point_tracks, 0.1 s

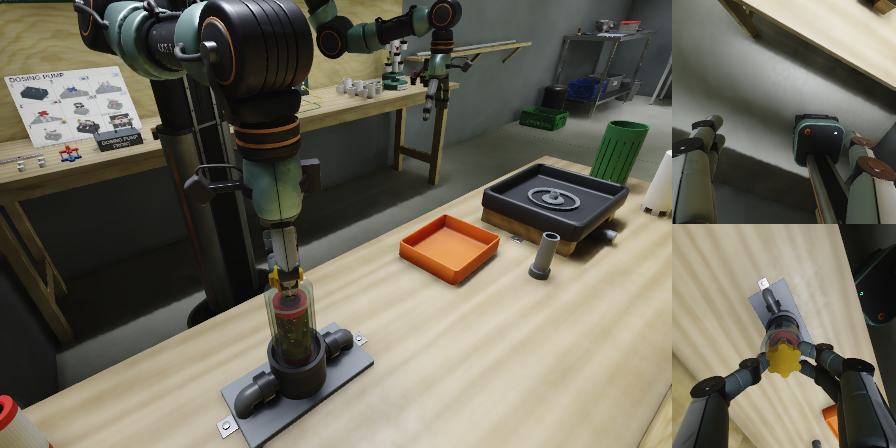R -58 57 407, 3 85 52, -24 -50 83, 27, tips 0 -22 145, 12 22 147, -12 22 147. L 283 -330 1007, 3 85 52, -50 46 -73, 126, tips 0 75 145, 12 -74 147, -12 -74 147. Base. Camera 455, -3 -85 -52
0: (272.8, 176.5, 0.345)
1: (287.9, 284.9, 0.387)
2: (282.9, 260.0, 0.427)
3: (0.000, -0.022, 0.145)
4: (0.012, 0.022, 0.147)
5: (-0.012, 0.022, 0.147)
10: (438.8, 62.7, 0.944)
11: (425.6, 114.3, 0.953)
12: (440.6, 102.9, 1.060)
13: (0.000, 0.075, 0.145)
14: (0.012, -0.074, 0.147)
15: (-0.012, -0.074, 0.147)
base: (0.000, 0.000, 0.000)

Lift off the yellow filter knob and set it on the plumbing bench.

0: (272.7, 175.1, 0.344)
1: (291.0, 278.5, 0.394)
2: (279.7, 263.6, 0.418)
3: (0.000, -0.001, 0.136)
4: (0.012, 0.006, 0.141)
5: (-0.012, 0.005, 0.141)
10: (438.9, 62.8, 0.944)
11: (425.7, 114.3, 0.953)
12: (440.8, 103.0, 1.060)
